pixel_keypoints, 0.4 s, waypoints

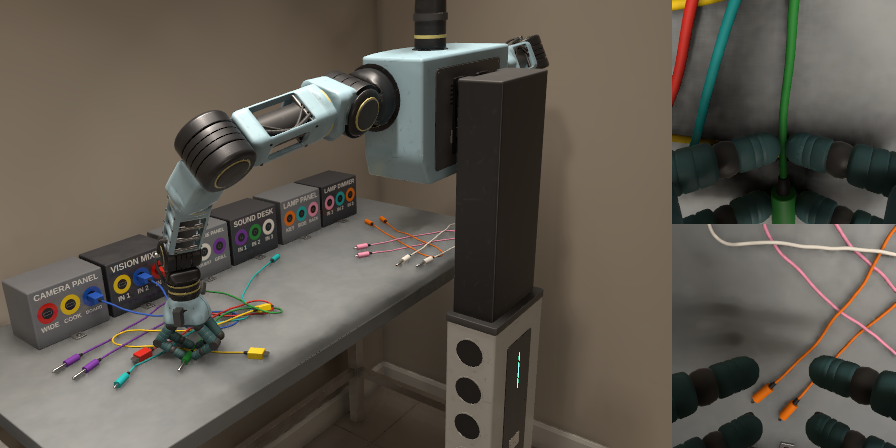R 218 -116 1815, 4 94 33, -42 31 -85, 24, tips 19 -20 109, 19 20 109, -19 20 109, -19 -20 109. L -276 258 1256, 4 94 33, 99 1 -16, 2, tips 19 8 109, 19 -10 108, -19 -14 109, -19 13 109. Base. Camera 641, -4 -94 -33

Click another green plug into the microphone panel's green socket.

R577373500579432502573439498t500500500i500500500m500500500r500500500 L350615500361699501354698500t500493495i500510493m500509494r500491494 B500500500
